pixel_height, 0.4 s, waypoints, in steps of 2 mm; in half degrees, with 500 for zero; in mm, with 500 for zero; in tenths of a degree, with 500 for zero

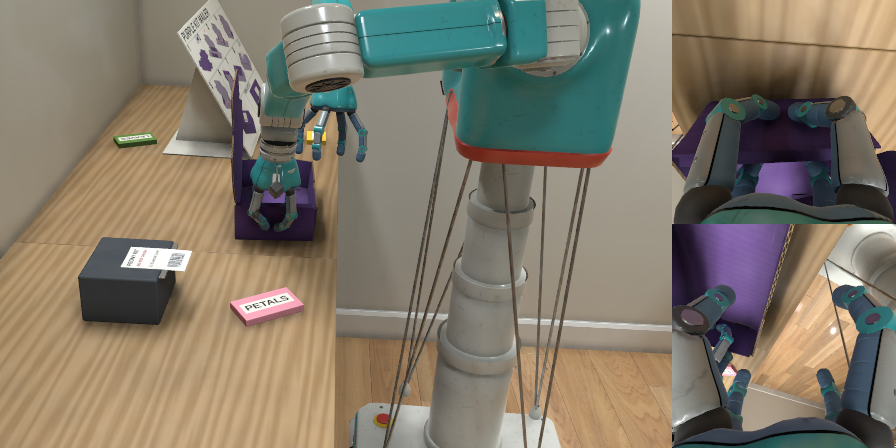R 17 514 1321, -4 96 -26, 93 -7 -36, 105, tips 0 -59 123, 59 0 123, 0 59 123, -60 0 123. L -77 601 1193, -6 100 3, -66 -2 -75, 12, tips 0 14 119, 15 0 120, 0 -11 118, -11 0 118. Base. Camera 1433, 3 45 89, 100 -6 0

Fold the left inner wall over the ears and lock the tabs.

R341172453518455504501t500500500i500500500m500500500r500500500 L271222416500500500488t500497499i487500493m499509494r510500494 B500500500
